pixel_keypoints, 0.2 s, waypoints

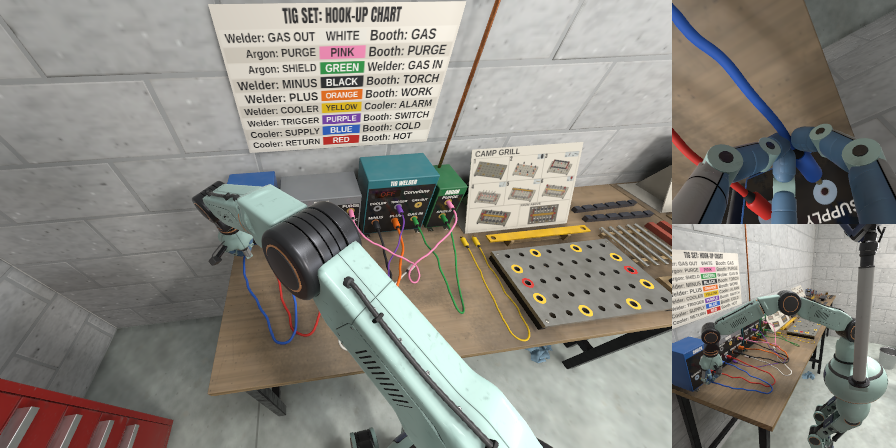R -282 90 766, -3 56 83, -64 -65 42, 1, tips 0 -3 146, 13 8 146, -6 4 143. Base. Head -8 46. Camera 685, 0 -69 -72

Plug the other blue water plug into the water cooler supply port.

R398511499411542502409539497t500512493i484490491m509495494 B499499500 E502500
